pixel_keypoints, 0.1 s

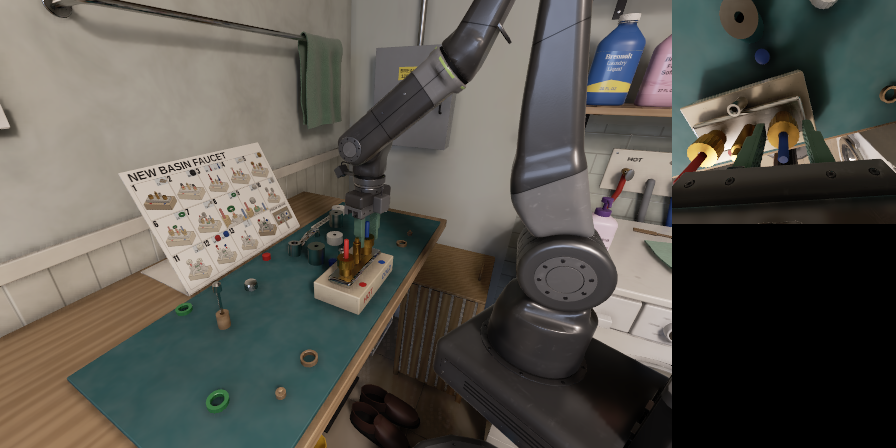R 72 32 722, 1 91 42, 66 -32 68, 43. Base. Camera 441, 0 -91 -42

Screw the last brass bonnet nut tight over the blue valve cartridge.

R532447499526521518532516481
